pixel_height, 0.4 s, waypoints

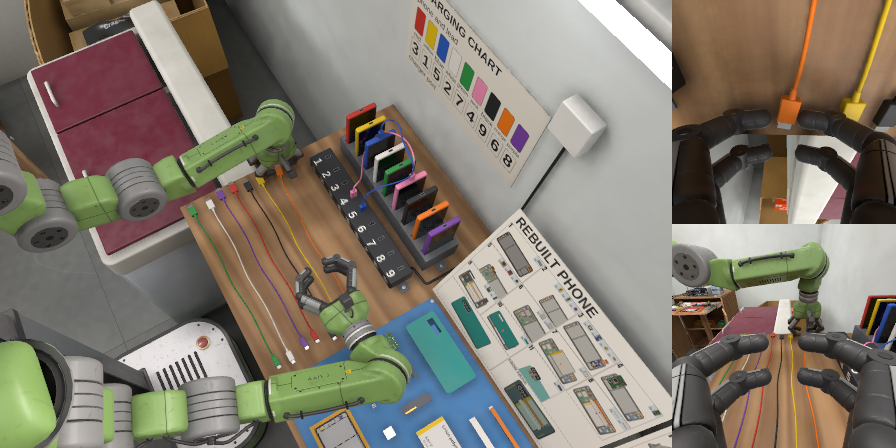R -57 995 362, -51 11 85, 86 0 52, 24, tips 18 -20 131, 18 20 131, -18 20 131, -18 -20 131. L -172 1170 703, -11 98 19, -87 0 -50, 21, tips 18 18 130, 18 -18 130, -18 -18 130, -18 19 130. Base. Camera 1172, -1 91 42, 100 2 0

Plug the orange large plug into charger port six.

R314266177500500500529t500478514i500523514m500523514r500477514 L275163001500500500501t500501500i500500501m500500500r500500500 B500500500
